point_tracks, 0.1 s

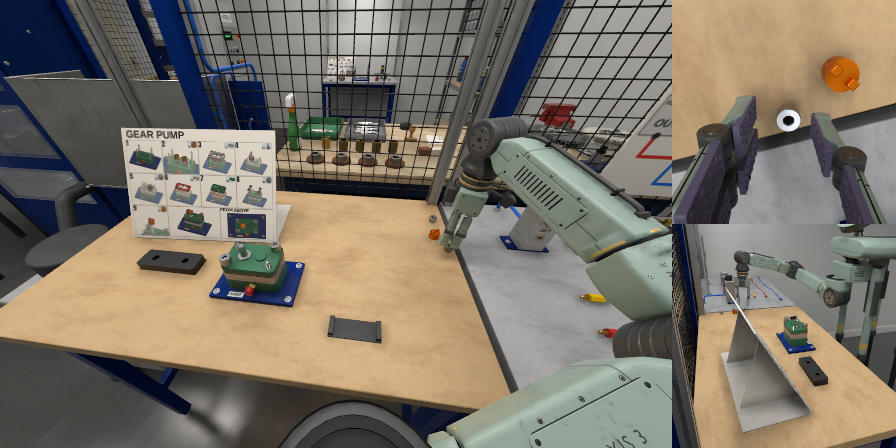R 294 26 574, 0 75 66, 39 -61 69, 40. Base. Camera 1295, 0 -78 -63
0: (468.0, 193.9, 0.495)
1: (449.4, 240.9, 0.553)
2: (450.2, 226.1, 0.595)
base: (0.000, 0.000, 0.000)

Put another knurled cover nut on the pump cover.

0: (470.1, 196.9, 0.507)
1: (452.9, 243.4, 0.562)
2: (452.1, 228.8, 0.605)
